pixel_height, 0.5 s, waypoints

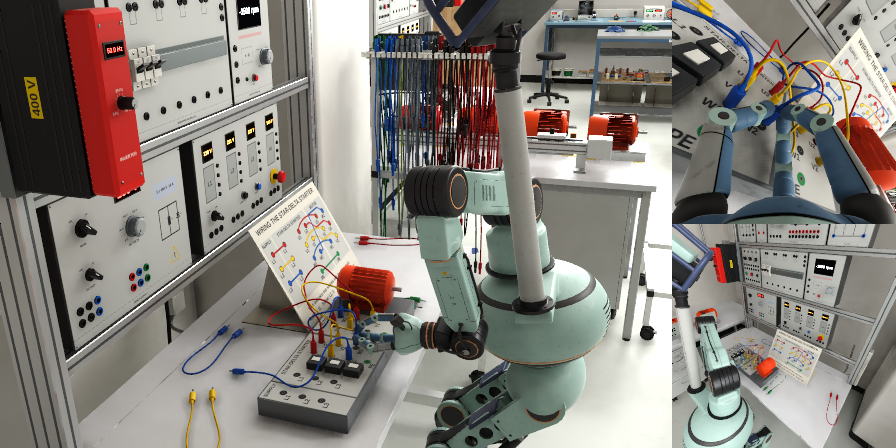R 33 796 1373, -92 13 36, 32 -23 92, 5, tips 0 -20 146, 5 1 147, -5 2 147. Base. Camera 881, -1 36 93, 100 3 0

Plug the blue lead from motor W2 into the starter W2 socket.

R360333081497500492510t500517492i476488481m524487481 B500500500
